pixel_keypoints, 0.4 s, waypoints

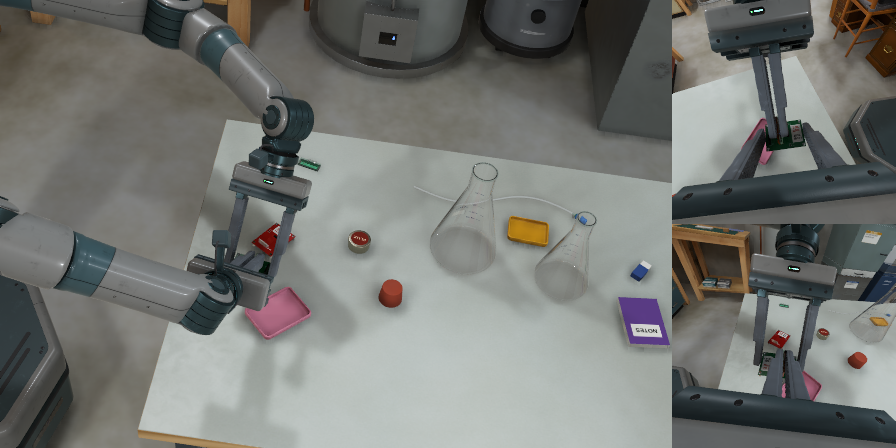R -140 62 1598, 20 -21 96, 95 28 -14, 6. L -146 68 1618, -25 94 21, -95 -28 14, 69. Camera 1369, 9 -66 -75

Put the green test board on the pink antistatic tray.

R397578499412548499423554499 L431458501395547500437566501
